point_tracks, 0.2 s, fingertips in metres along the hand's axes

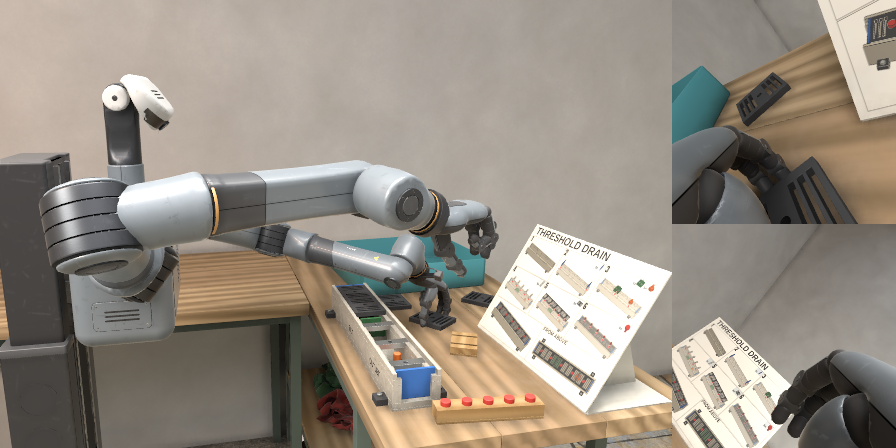R 206 53 864, 38 78 49, 68 -60 42, 31, tips 17 23 124, 26 71 124, 6 70 124, -13 40 66. L 256 242 1464, 1 98 22, -66 17 -73, 72, tips 16 -1 123, 28 -90 124, 6 -90 124, -13 -41 59. Base. Camera 565, 0 -98 -21
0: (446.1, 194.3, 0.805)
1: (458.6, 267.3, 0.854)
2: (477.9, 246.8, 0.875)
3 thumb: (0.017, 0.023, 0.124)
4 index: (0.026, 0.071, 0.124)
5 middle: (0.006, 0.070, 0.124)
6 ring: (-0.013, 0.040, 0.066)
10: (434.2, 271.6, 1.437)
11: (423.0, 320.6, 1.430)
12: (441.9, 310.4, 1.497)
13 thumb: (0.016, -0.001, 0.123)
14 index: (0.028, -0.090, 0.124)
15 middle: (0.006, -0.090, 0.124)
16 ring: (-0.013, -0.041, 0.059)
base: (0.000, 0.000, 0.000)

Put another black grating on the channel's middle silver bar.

0: (446.2, 194.3, 0.806)
1: (458.6, 267.3, 0.854)
2: (477.9, 246.7, 0.875)
4 index: (0.025, 0.070, 0.124)
5 middle: (0.006, 0.071, 0.124)
10: (432.8, 261.9, 1.427)
11: (423.2, 310.3, 1.426)
12: (439.4, 301.8, 1.482)
13 thumb: (0.018, -0.026, 0.122)
14 index: (0.027, -0.079, 0.124)
15 middle: (0.006, -0.080, 0.123)
16 ring: (-0.013, -0.042, 0.058)
